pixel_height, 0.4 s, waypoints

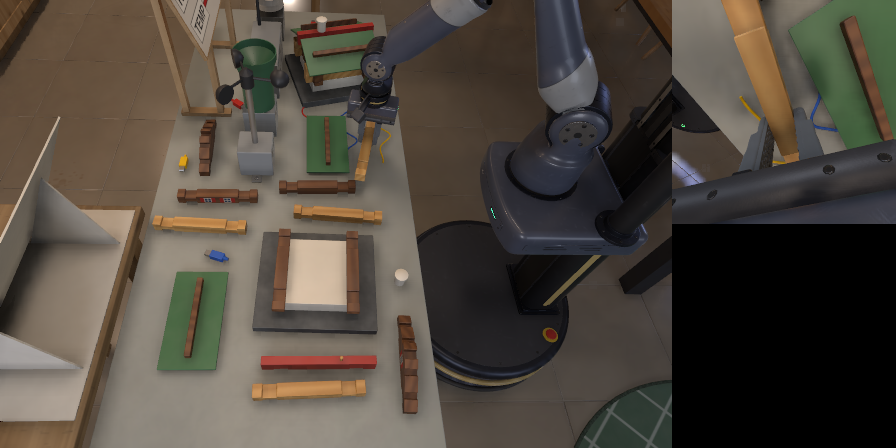R 119 781 799, 0 100 1, -98 0 19, 23. Base. Camera 839, 4 82 57, 100 -5 0

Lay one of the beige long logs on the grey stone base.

R358158084499551500477 B500500500
